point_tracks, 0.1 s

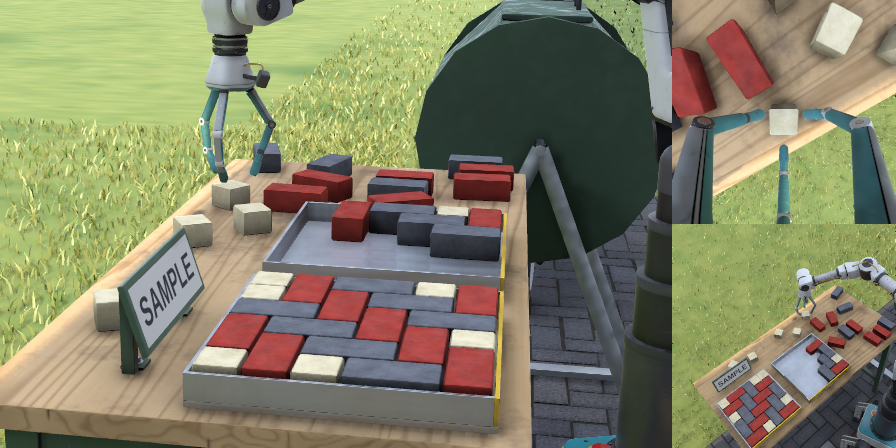R -183 -93 1951, -2 96 28, -96 7 -29, 66, tips 0 -39 200, 34 19 199, -34 19 199. Base. Camera 518, 2 -96 -28
0: (229.6, 101.4, 1.917)
1: (254.2, 168.3, 1.963)
2: (205.8, 170.9, 1.938)
3: (0.000, -0.039, 0.200)
4: (0.034, 0.019, 0.199)
5: (-0.034, 0.019, 0.199)
base: (0.000, 0.000, 0.000)

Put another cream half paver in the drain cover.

0: (229.4, 111.0, 1.923)
1: (254.2, 177.6, 1.968)
2: (205.7, 180.2, 1.944)
